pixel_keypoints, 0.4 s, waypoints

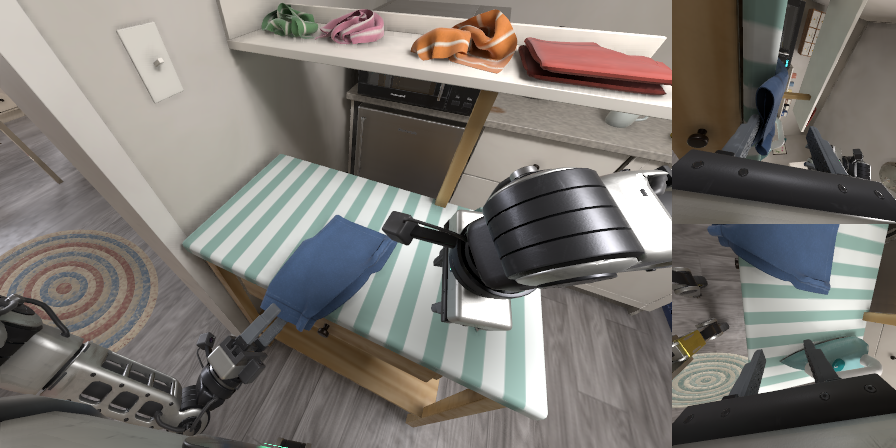R 147 84 348, 7 39 92, 19 -91 37, 54. L -110 176 485, 67 -69 28, -11 -47 -88, 66. Base. Head 9 49. Camera 1353, 0 -66 -75

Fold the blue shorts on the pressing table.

R645557500 L386712440434623479445639461 B500500500 E500499
